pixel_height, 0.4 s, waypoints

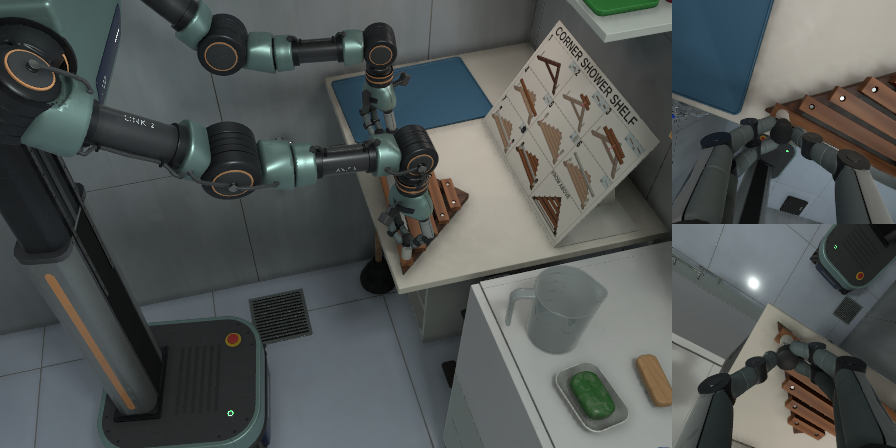R 96 1007 831, 0 100 0, -75 0 67, 13, tips 0 -15 144, 12 14 145, -12 17 146. L 52 1007 1150, 0 100 0, 55 0 -83, 13, tips 0 15 144, 12 -16 146, -12 -13 145. Base. Camera 1098, -4 75 66, 100 5 0

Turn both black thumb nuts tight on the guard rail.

R408238090500532500487t500525487i500481491m500476489 L378132090500526500487t500473485i500524489m500518492 B500500500
